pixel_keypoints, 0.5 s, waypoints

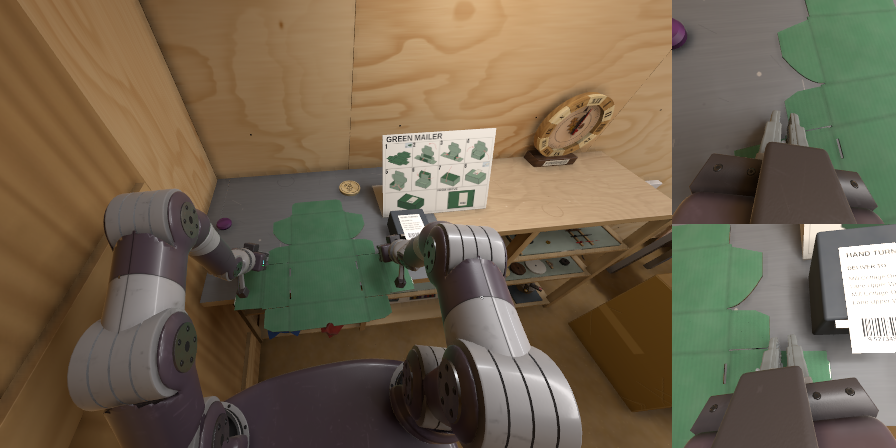R 163 82 848, -13 3 99, 97 -19 13, 13. L -239 105 827, 11 4 99, 98 18 -12, 13. Base. Camera 1622, 0 -66 -75

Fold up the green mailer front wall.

R580582417549570417558554420 L411546496436535494425521489 B500500500
